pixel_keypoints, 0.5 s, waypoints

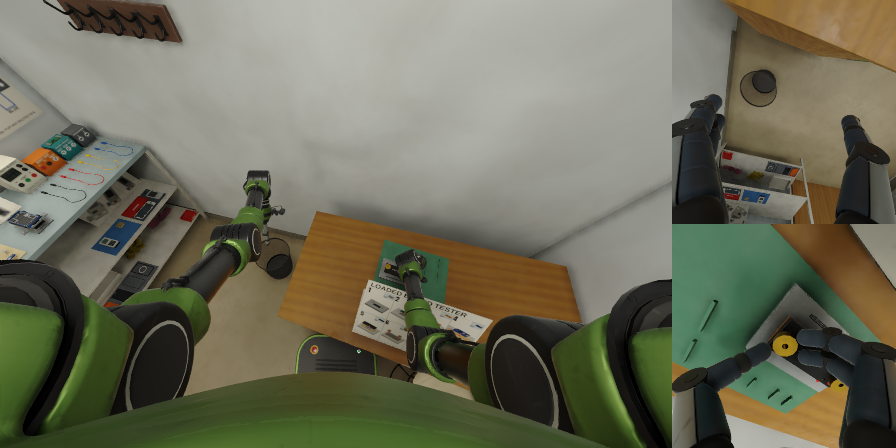R 333 229 1050, 0 52 86, -90 36 -22, 25, tips 0 -21 129, 12 21 130, -12 21 131. L -287 13 994, 0 52 86, -3 85 -52, 126, tips 0 75 145, 12 -74 147, -12 -74 147. Base. Camera 1062, 0 -52 -86

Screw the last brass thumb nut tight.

R578558502572571500568574505t500515494i500488496m500488496 L427480500 B500500500
